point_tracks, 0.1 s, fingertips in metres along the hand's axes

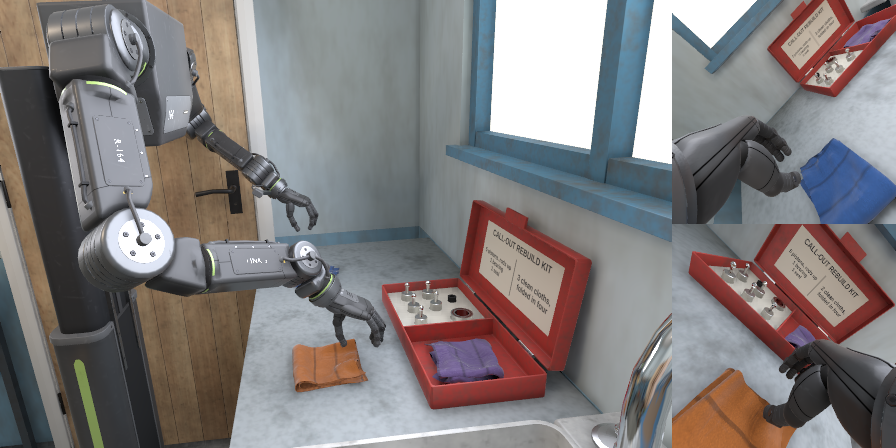R 43 222 859, 10 95 29, 99 -14 9, 45, tips 12 11 104, 18 68 105, 3 68 105, -11 69 102, -23 70 92. L -91 8 1263, 19 95 27, -98 16 13, 23, tips 13 -22 104, 17 -57 105, 3 -57 105, -11 -57 102, -23 -58 92. Base. Camera 514, -5 -96 -28
0: (351.6, 281.2, 0.823)
1: (340.9, 340.7, 0.856)
2: (373.7, 335.3, 0.861)
3 thumb: (0.012, 0.011, 0.104)
4 index: (0.018, 0.068, 0.105)
5 middle: (0.003, 0.068, 0.105)
6 ring: (-0.011, 0.069, 0.102)
7 little: (-0.023, 0.070, 0.092)
10: (293.9, 184.8, 1.232)
11: (295.6, 226.9, 1.266)
12: (310.2, 224.6, 1.261)
13 thumb: (0.013, -0.022, 0.104)
14 index: (0.017, -0.057, 0.105)
15 middle: (0.003, -0.057, 0.105)
16 ring: (-0.011, -0.057, 0.102)
17 little: (-0.023, -0.058, 0.092)
base: (0.000, 0.000, 0.000)

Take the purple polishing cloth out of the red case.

0: (359.9, 272.3, 0.817)
1: (346.9, 332.2, 0.849)
2: (380.2, 327.8, 0.855)
13 thumb: (0.013, -0.021, 0.104)
14 index: (0.018, -0.057, 0.105)
15 middle: (0.003, -0.056, 0.105)
